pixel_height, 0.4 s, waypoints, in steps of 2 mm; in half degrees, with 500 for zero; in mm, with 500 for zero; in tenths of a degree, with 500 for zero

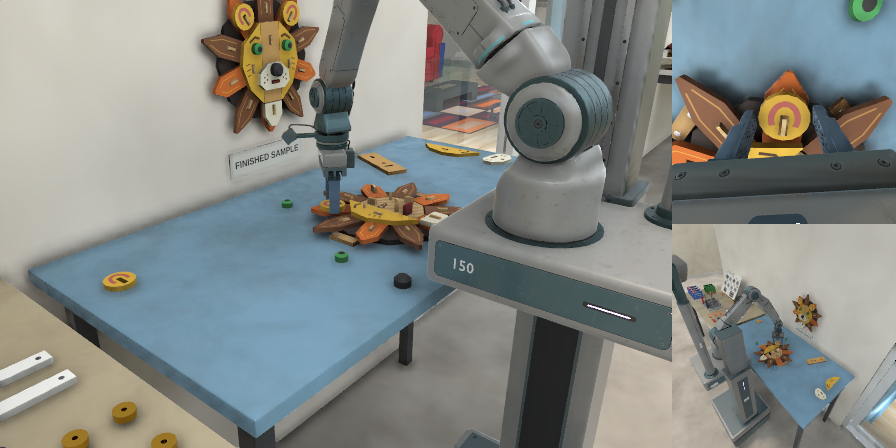R -12 446 1164, 0 100 0, -12 0 99, 60. Base. Camera 1302, 0 39 92, 100 1 0

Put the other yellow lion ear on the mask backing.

R326186446501500500500 B500500500
